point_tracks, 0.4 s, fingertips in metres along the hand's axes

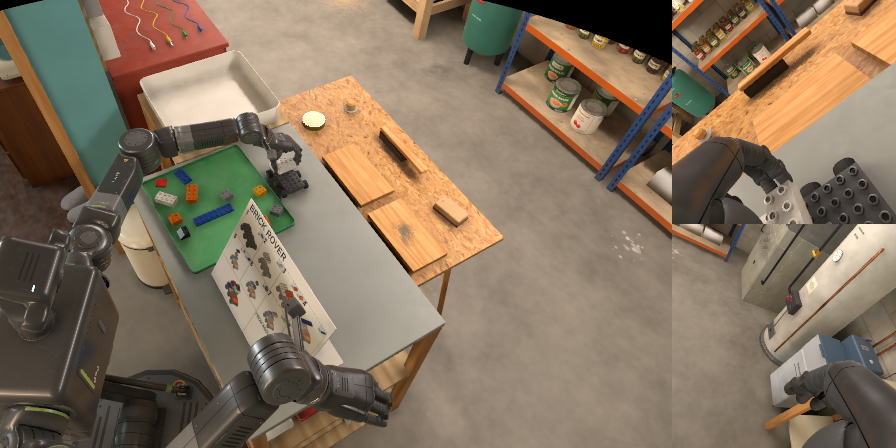R 16 293 842, -6 58 81, 100 1 7, 96, tips 15 -12 123, 21 106 124, 4 106 125, -13 107 122, -28 104 102. L -164 -193 1634, -6 58 81, -85 40 -35, 57, tips 16 -12 124, 24 -84 125, 6 -84 125, -11 -42 56, -22 -42 51. Base. Camera 1298, 6 -58 -81
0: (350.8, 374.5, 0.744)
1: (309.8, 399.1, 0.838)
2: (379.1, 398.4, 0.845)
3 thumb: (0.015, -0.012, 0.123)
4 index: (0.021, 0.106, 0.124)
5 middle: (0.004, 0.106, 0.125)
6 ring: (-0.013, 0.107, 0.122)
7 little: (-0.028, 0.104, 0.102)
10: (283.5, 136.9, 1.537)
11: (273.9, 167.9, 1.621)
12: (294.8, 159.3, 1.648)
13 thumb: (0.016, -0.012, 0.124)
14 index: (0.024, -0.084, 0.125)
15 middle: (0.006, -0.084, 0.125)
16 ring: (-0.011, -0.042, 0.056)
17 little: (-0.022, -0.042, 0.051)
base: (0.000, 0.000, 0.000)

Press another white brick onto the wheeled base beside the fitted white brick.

0: (350.7, 374.5, 0.744)
1: (309.8, 399.1, 0.838)
2: (379.0, 398.3, 0.846)
10: (282.8, 140.4, 1.550)
11: (275.4, 170.1, 1.637)
12: (292.2, 163.2, 1.658)
13 thumb: (0.020, -0.059, 0.109)
14 index: (0.022, -0.058, 0.121)
15 middle: (0.005, -0.060, 0.119)
16 ring: (-0.011, -0.043, 0.056)
